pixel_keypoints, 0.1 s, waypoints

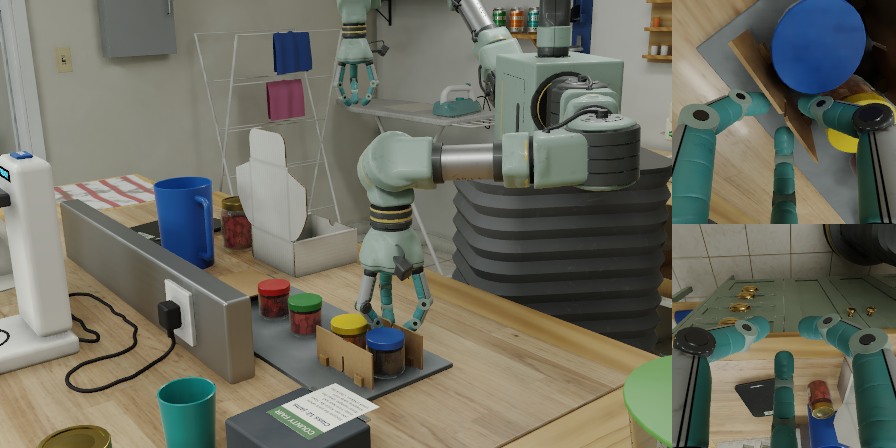R 49 -309 1902, 3 96 28, 6 27 -96, 28, tips 0 -22 146, 19 11 146, -19 11 146. L 82 146 1120, 3 96 27, -80 18 -57, 28, tips 0 22 146, 19 -11 146, -19 -11 146. Base. Camera 508, -3 -96 -28

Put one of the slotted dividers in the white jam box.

R518240500518312502520315498t500500500i500500500m500500500 L554531500545652503565642497t500494500i495502500m505502500 B500500500
